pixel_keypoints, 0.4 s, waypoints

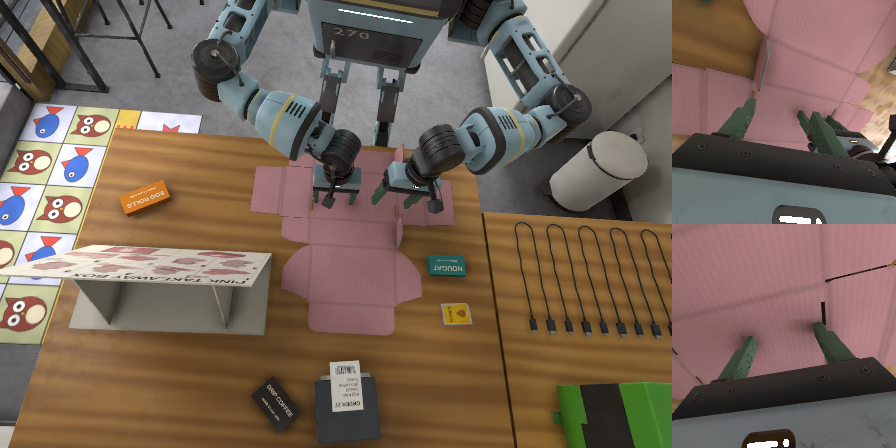R -5 -66 992, -8 42 91, -100 -6 -6, 80. L 132 -54 897, -33 43 84, -94 -9 -32, 75. Base. Camera 889, 8 -41 -91

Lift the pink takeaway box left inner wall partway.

R501427510517465510476461509 L615419545576455556612459538 B500500500
